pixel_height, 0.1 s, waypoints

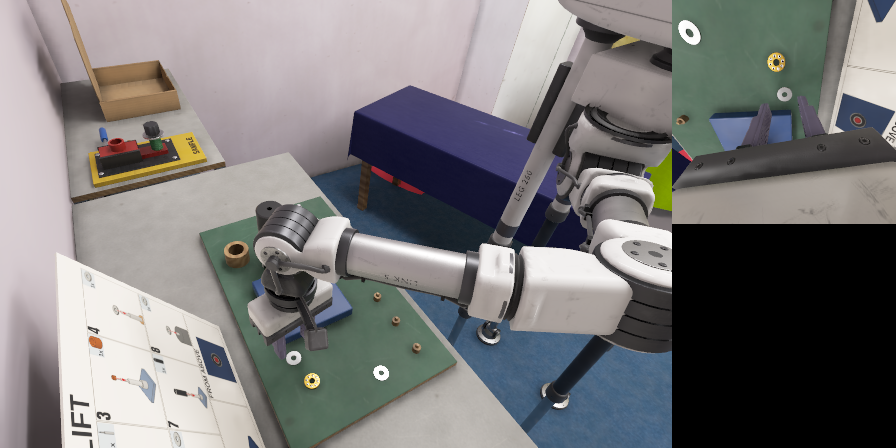R -43 543 325, 0 100 1, -78 0 -63, 38. Base. Camera 606, 3 67 74, 100 -4 0

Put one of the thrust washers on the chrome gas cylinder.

R293346048 B500500500
